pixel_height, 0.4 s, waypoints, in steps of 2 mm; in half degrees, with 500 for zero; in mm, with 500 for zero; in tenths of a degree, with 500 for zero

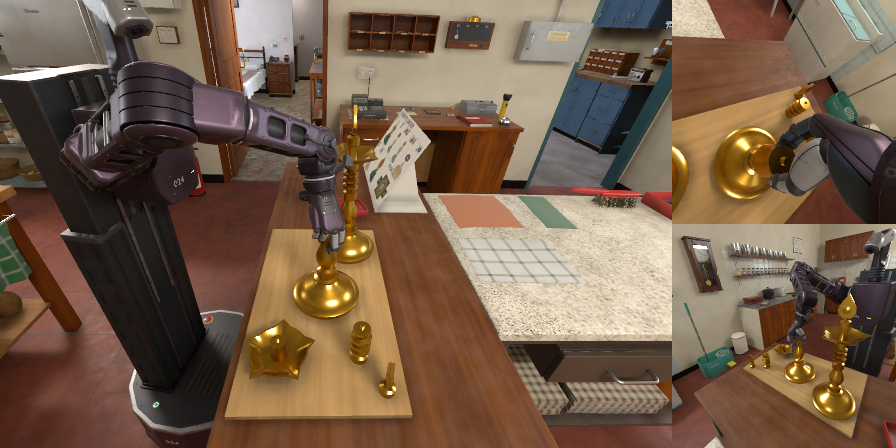R -5 396 543, -14 94 30, 42 33 -85, 29, tips 8 18 104, 20 57 105, 5 61 106, -8 36 47, -18 35 43. Base. Camera 1395, 2 55 84, 100 -3 0

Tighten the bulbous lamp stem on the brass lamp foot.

R326238499501509501485t512528491i498489497m499485495r500500500l500500500 B500500500
